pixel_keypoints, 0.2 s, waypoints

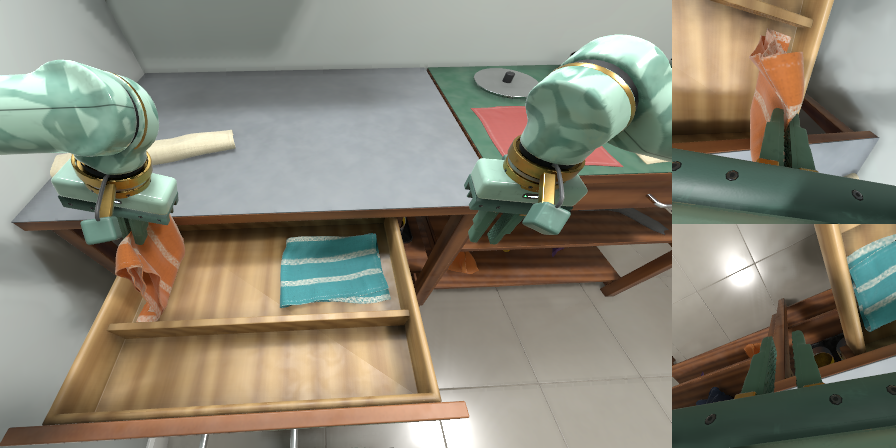R 227 15 402, 0 62 79, -99 -10 8, 18. L -305 16 402, -38 59 71, -92 -20 -33, 3. Base. Head -3 52. Camera 1158, 0 -62 -79

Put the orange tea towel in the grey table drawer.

L293433513299513511313516508 B500500500 E500500
